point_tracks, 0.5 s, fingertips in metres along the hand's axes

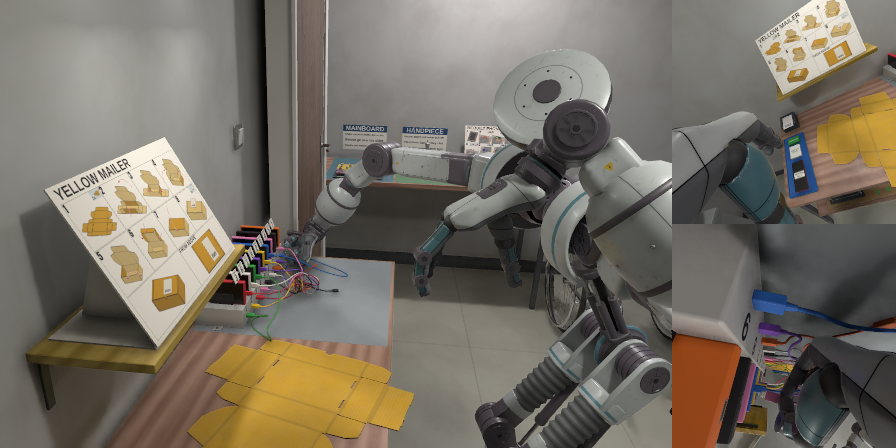R -174 87 1821, -41 -22 -88, 12 95 -29, 0, tips 24 49 134, 28 65 136, 9 57 77. L 200 82 787, -2 94 35, 100 -2 10, 119, tips 21 14 152, 30 -130 154, 6 -130 154. Base. Camera 825, 2 -94 -35
0: (301.3, 253.5, 1.928)
1: (284.9, 245.1, 1.824)
2: (285.4, 250.7, 1.819)
3 thumb: (0.024, 0.049, 0.134)
4 index: (0.028, 0.065, 0.136)
5 middle: (0.009, 0.057, 0.077)
10: (476.4, 201.9, 0.746)
11: (511.7, 276.3, 0.794)
12: (422.4, 278.7, 0.781)
13 thumb: (0.021, 0.014, 0.152)
14 index: (0.030, -0.130, 0.154)
15 middle: (0.006, -0.130, 0.154)
base: (0.000, 0.000, 0.000)

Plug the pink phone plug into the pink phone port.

0: (301.0, 254.5, 1.918)
1: (284.5, 246.1, 1.815)
2: (285.1, 251.6, 1.809)
3 thumb: (0.026, 0.062, 0.126)
4 index: (0.030, 0.052, 0.128)
5 middle: (0.009, 0.057, 0.078)
10: (476.7, 201.7, 0.746)
11: (512.0, 276.1, 0.794)
12: (422.7, 278.5, 0.781)
base: (-0.001, -0.008, 0.000)
